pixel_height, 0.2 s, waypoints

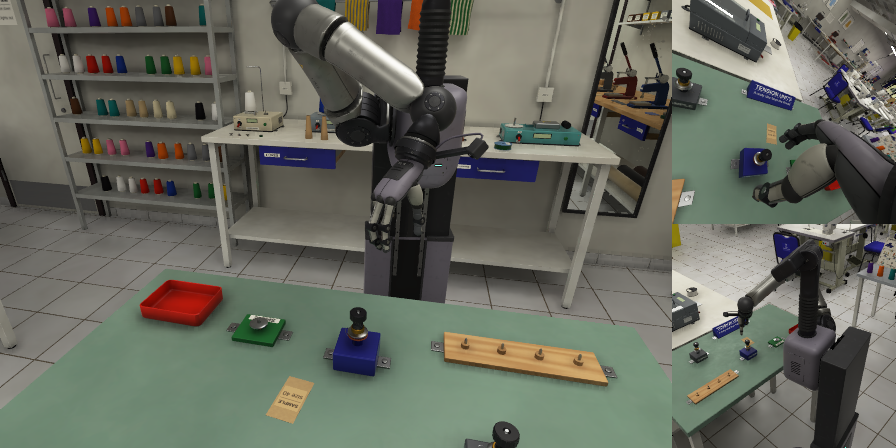R 100 280 567, 12 99 -7, -80 6 -59, 62, tips 13 2 104, 20 77 105, 5 77 105, -9 34 56. Base. Camera 501, 0 42 91, 100 0 0

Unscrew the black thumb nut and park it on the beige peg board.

R364257187507509510501t500500500i500500500m500499500r500500500 B500500500
